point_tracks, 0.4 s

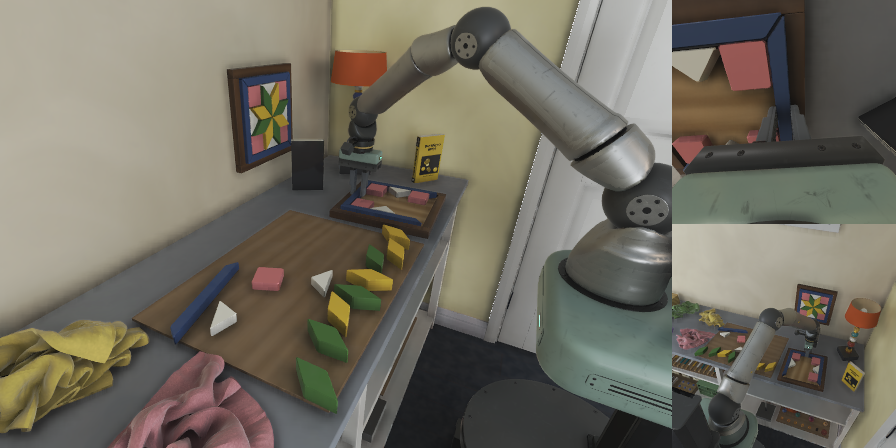R 64 -96 1084, -4 89 46, -92 -22 34, 19. Base. Camera 446, 3 -89 -46
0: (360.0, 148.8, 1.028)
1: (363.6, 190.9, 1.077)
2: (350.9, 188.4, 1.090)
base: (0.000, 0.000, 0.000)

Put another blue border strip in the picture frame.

0: (360.0, 149.2, 1.029)
1: (366.0, 191.7, 1.075)
2: (348.4, 188.3, 1.093)
